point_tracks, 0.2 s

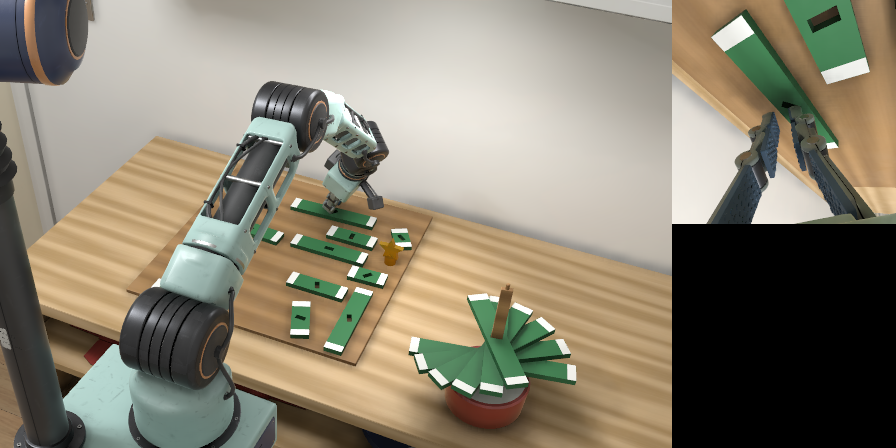R -4 -48 1793, -21 35 91, -62 68 -40, 15. Base. Camera 1105, 4 -79 -61
0: (345.7, 178.2, 1.683)
1: (338.0, 195.0, 1.800)
2: (327.8, 205.9, 1.786)
base: (0.000, 0.000, 0.000)

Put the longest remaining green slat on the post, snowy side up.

0: (341.7, 179.2, 1.682)
1: (334.2, 196.1, 1.798)
2: (324.0, 207.0, 1.784)
